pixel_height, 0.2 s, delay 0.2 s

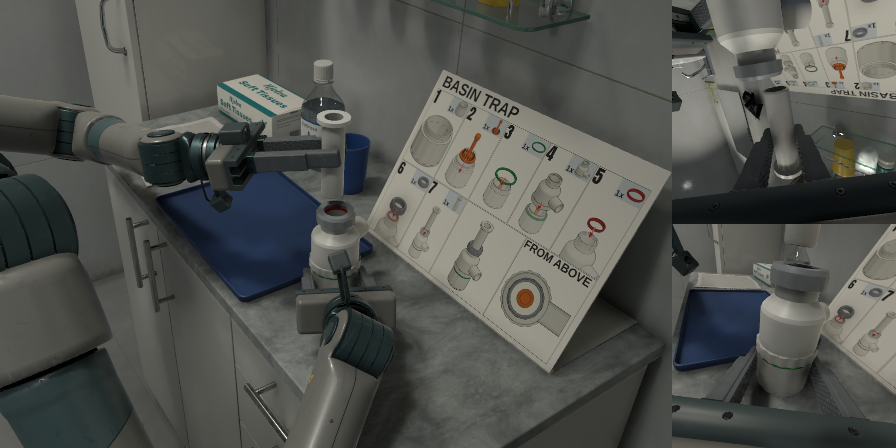R 10 631 831, -10 33 94, 99 0 10, 71. L 6 428 848, 97 -16 -20, 21 0 98, 31. Base. Camera 660, 1 54 84, 100 -2 0

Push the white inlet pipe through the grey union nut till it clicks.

R334275029500500500490 L338164222500498499490 B500500500
